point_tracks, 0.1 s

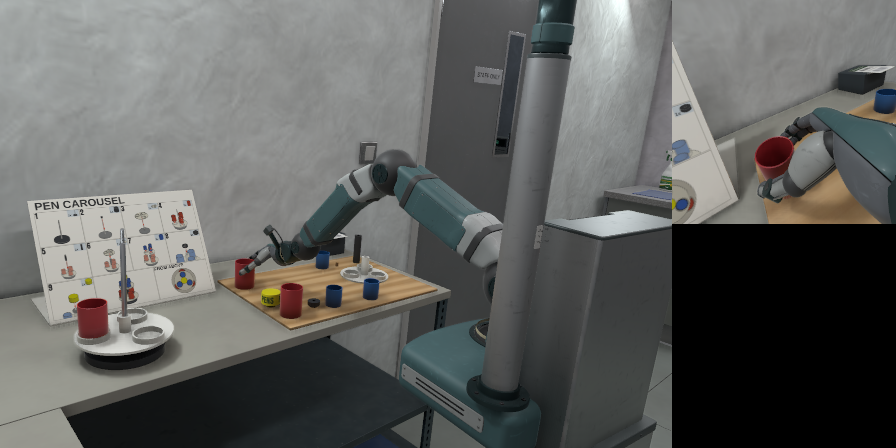R -252 121 1523, -84 50 18, 7 -23 97, 70, tips 15 4 124, 21 89 126, 4 89 125. Camera 564, 7 -97 -24
0: (281.1, 244.7, 1.502)
1: (242.4, 270.7, 1.480)
2: (249.7, 260.9, 1.567)
3: (0.015, 0.004, 0.124)
4: (0.021, 0.089, 0.126)
5: (0.004, 0.089, 0.125)

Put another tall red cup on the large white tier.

0: (281.2, 244.6, 1.502)
1: (242.7, 270.3, 1.483)
2: (249.6, 261.2, 1.564)
3: (0.015, 0.009, 0.124)
4: (0.021, 0.086, 0.126)
5: (0.004, 0.084, 0.125)
